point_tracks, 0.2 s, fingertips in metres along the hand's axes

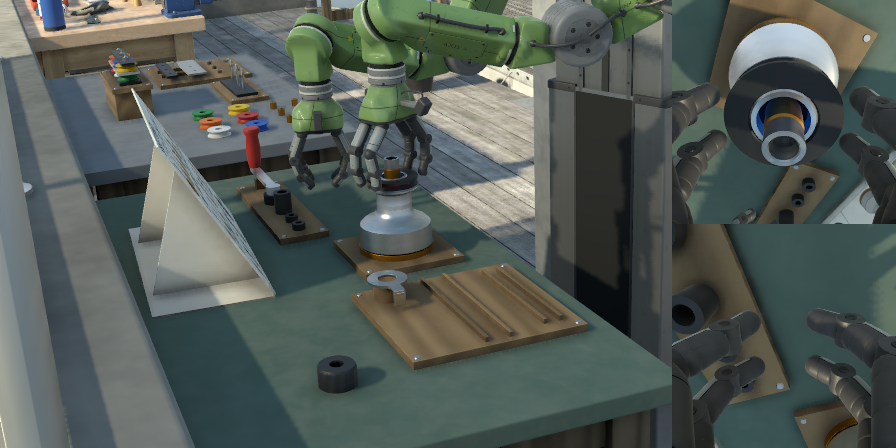R -24 -84 2016, 7 94 34, 100 -7 0, 30, tips 18 -23 146, 18 23 146, -18 23 146, -18 -22 146. L 91 -83 1798, 7 94 34, -77 27 -58, 85, tips 19 51 147, 18 -50 147, -18 -50 147, -18 50 147. Base. Camera 686, -7 -94 -34
0: (316.7, 112.9, 1.975)
1: (308.2, 177.8, 2.016)
2: (335.3, 175.8, 2.016)
3 thumb: (0.018, -0.023, 0.146)
4 index: (0.018, 0.023, 0.146)
5 middle: (-0.018, 0.023, 0.146)
6 ring: (-0.018, -0.022, 0.146)
10: (387.2, 100.0, 1.757)
11: (367.0, 179.9, 1.768)
12: (414.5, 164.1, 1.829)
13 thumb: (0.019, 0.051, 0.147)
14 index: (0.018, -0.050, 0.147)
15 middle: (-0.018, -0.050, 0.147)
16 ring: (-0.018, 0.050, 0.147)
base: (0.000, 0.000, 0.000)

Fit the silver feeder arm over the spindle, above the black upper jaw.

4 index: (0.018, 0.023, 0.147)
6 ring: (-0.018, -0.023, 0.146)
10: (387.5, 97.9, 1.755)
11: (369.1, 177.4, 1.768)
12: (413.1, 162.8, 1.825)
13 thumb: (0.018, 0.043, 0.147)
14 index: (0.018, -0.046, 0.147)
15 middle: (-0.018, -0.046, 0.147)
16 ring: (-0.018, 0.045, 0.147)
